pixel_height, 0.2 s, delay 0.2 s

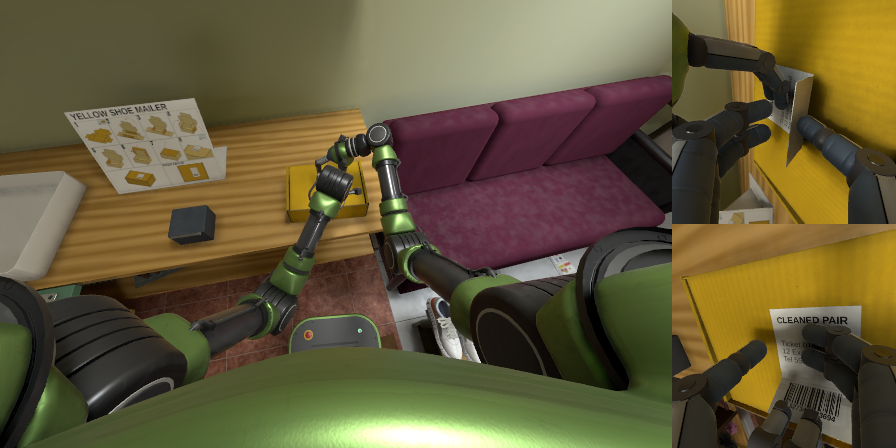R -36 659 539, -47 88 3, 88 47 5, 29, tips 0 -23 145, 12 23 146, -12 22 146. L -15 646 484, -7 59 81, 6 81 -58, 20, tips 0 19 145, 12 -18 147, -12 -18 146. Base. Camera 775, 0 89 45, 100 0 0

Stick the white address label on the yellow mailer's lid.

R325177110499500500509t500500500i500507501m500510502 L331183130500500500501t500501500i500500500m500500500 B500500500
